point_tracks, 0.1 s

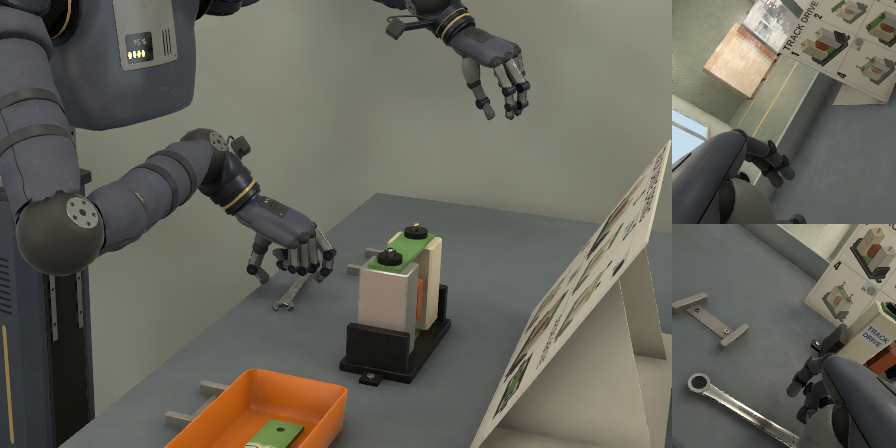R -57 78 1539, 9 91 41, 97 1 -24, 46, tips 13 2 116, 15 82 115, 6 43 74, -10 40 66, -22 39 59. L 257 -178 1693, 30 92 24, -61 -1 79, 34, tips 15 -23 124, 24 -71 125, 6 -72 125, -10 -40 66, -22 -39 59. Base. Camera 585, 3 -95 -32
0: (284.8, 200.5, 1.490)
1: (272.2, 277.7, 1.547)
2: (316.8, 278.7, 1.531)
3: (0.013, 0.002, 0.116)
4: (0.015, 0.082, 0.115)
5: (0.006, 0.043, 0.074)
6: (-0.010, 0.040, 0.066)
7: (-0.022, 0.039, 0.059)
10: (479.1, 34.9, 1.664)
11: (487.4, 110.3, 1.715)
12: (512.5, 107.9, 1.672)
13: (0.015, -0.023, 0.124)
14: (0.024, -0.071, 0.125)
15: (0.006, -0.072, 0.125)
16: (-0.010, -0.040, 0.066)
17: (-0.022, -0.039, 0.059)
base: (0.000, 0.000, 0.000)

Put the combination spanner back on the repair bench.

0: (282.2, 172.0, 1.479)
1: (273.5, 251.5, 1.534)
2: (315.0, 251.0, 1.519)
3: (0.014, 0.008, 0.116)
4: (0.015, 0.084, 0.116)
5: (0.006, 0.044, 0.074)
7: (-0.021, 0.039, 0.059)
10: (479.0, 34.5, 1.665)
11: (487.4, 109.9, 1.715)
12: (512.4, 107.5, 1.673)
17: (-0.021, -0.039, 0.060)
